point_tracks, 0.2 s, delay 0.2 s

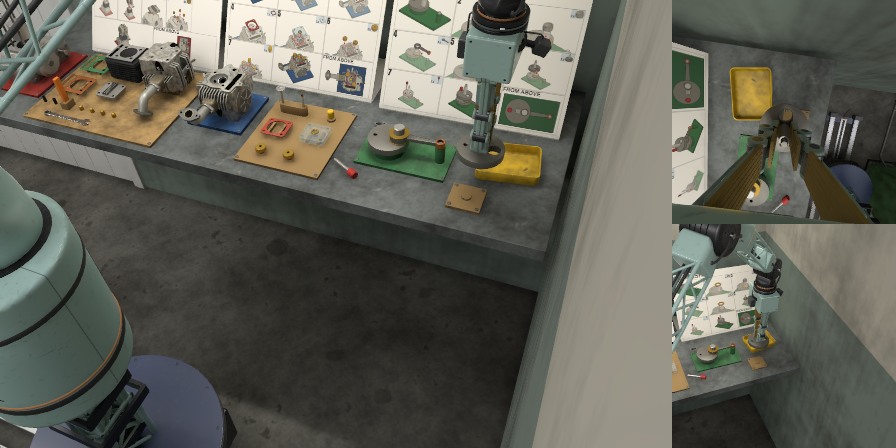R 278 -166 1166, 6 68 74, -39 69 -61, 19. Camera 906, -7 -68 -73
0: (489.1, 82.7, 1.078)
1: (483.6, 129.6, 1.178)
2: (478.6, 142.1, 1.154)

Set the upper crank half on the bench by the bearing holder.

0: (526.3, 125.5, 1.085)
1: (517.7, 172.0, 1.178)
2: (515.5, 178.7, 1.166)
